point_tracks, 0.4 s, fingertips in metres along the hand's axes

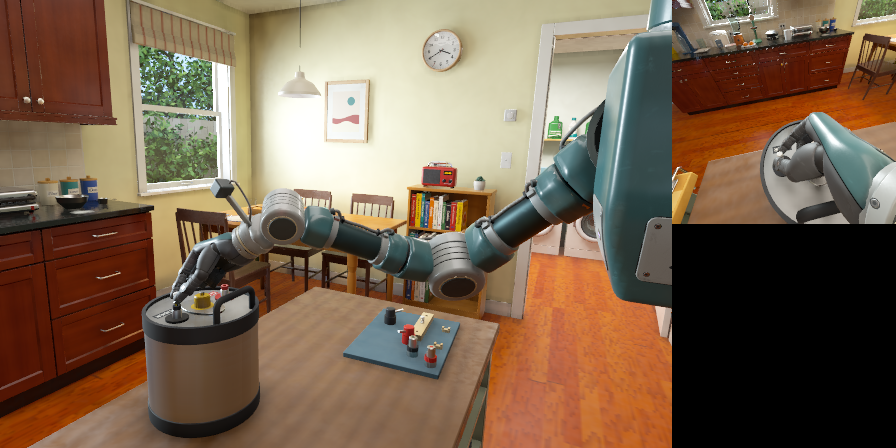R -263 116 715, -56 79 -24, -57 -16 80, 0, tips 15 36 125, 16 56 125, 7 45 63, -10 43 56, -22 42 51. Base. Camera 1310, 2 -98 -19
0: (222.6, 235.2, 0.744)
1: (179.5, 294.4, 0.707)
2: (176.2, 290.9, 0.723)
3 thumb: (0.015, 0.036, 0.125)
4 index: (0.016, 0.056, 0.125)
5 middle: (0.007, 0.045, 0.063)
6 ring: (-0.010, 0.043, 0.056)
7 little: (-0.022, 0.042, 0.051)
base: (0.000, 0.000, 0.000)

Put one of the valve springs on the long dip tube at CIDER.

0: (222.4, 236.1, 0.744)
1: (179.4, 295.5, 0.707)
2: (176.1, 292.0, 0.723)
3 thumb: (0.015, 0.039, 0.124)
4 index: (0.016, 0.054, 0.125)
7 little: (-0.021, 0.041, 0.051)
